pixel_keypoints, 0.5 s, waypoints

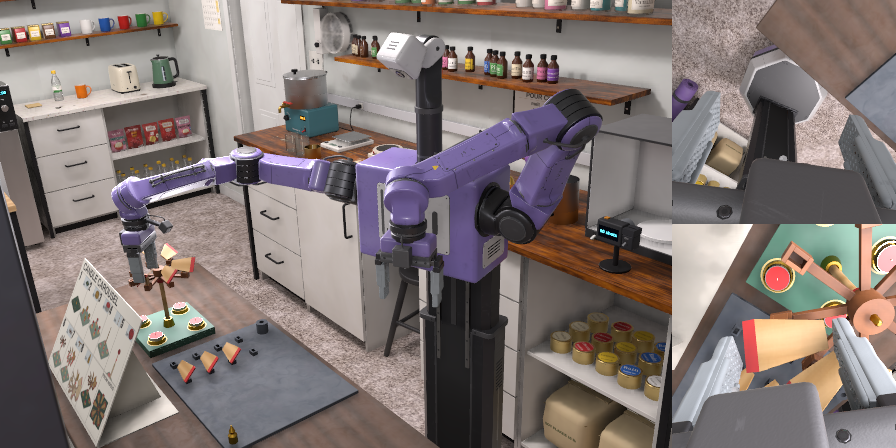R -495 122 1792, 7 93 37, 17 -38 91, 72. L 141 134 1313, 7 92 38, -91 -10 40, 94. Base. Camera 987, -7 -92 -38

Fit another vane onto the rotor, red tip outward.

R324489470329566470334543472 L571518500 B500500500
